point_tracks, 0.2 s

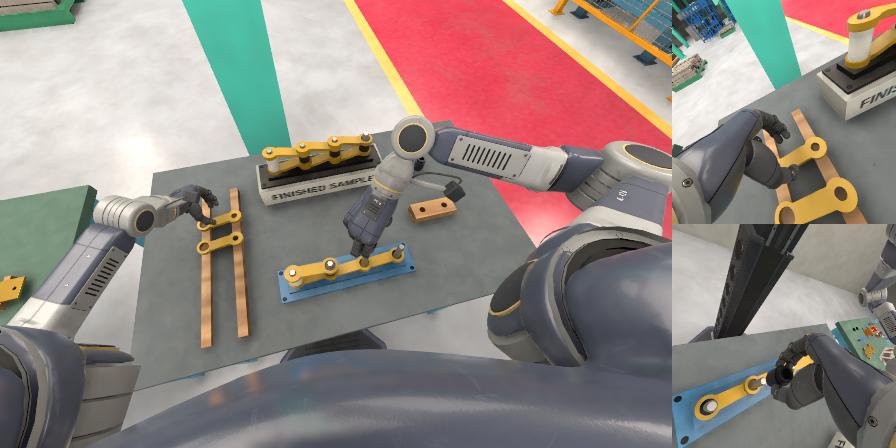R 71 43 538, 0 46 89, -59 72 -38, 25, tips 15 25 124, 24 65 125, 7 64 125, -10 43 56, -22 42 51. L -343 -33 681, 24 40 88, 23 86 -46, 42, tips 15 -18 124, 24 -75 125, 7 -75 125, -10 -40 66, -21 -39 59. Base. Head -9 62. Camera 660, 0 -47 -88
0: (375.6, 216.0, 0.431)
1: (372.9, 235.3, 0.546)
2: (361.9, 250.7, 0.529)
3: (0.015, 0.025, 0.124)
4: (0.024, 0.065, 0.125)
5: (0.007, 0.064, 0.125)
6: (-0.010, 0.043, 0.056)
7: (-0.022, 0.042, 0.051)
10: (175.7, 188.3, 0.575)
11: (210.9, 220.9, 0.667)
12: (210.8, 202.0, 0.695)
13: (0.015, -0.018, 0.124)
14: (0.024, -0.075, 0.125)
15: (0.007, -0.075, 0.125)
16: (-0.010, -0.040, 0.066)
17: (-0.021, -0.039, 0.059)
base: (0.000, 0.000, 0.000)
head: (-0.158, 1.083)

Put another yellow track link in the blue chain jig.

0: (375.8, 216.0, 0.430)
1: (371.2, 237.8, 0.542)
2: (363.9, 248.1, 0.531)
3: (0.016, 0.037, 0.121)
4: (0.023, 0.058, 0.123)
5: (0.006, 0.059, 0.123)
6: (-0.010, 0.043, 0.055)
7: (-0.021, 0.042, 0.051)
10: (176.8, 189.2, 0.577)
11: (211.6, 221.6, 0.669)
12: (211.4, 202.7, 0.697)
13: (0.016, -0.018, 0.124)
14: (0.024, -0.076, 0.125)
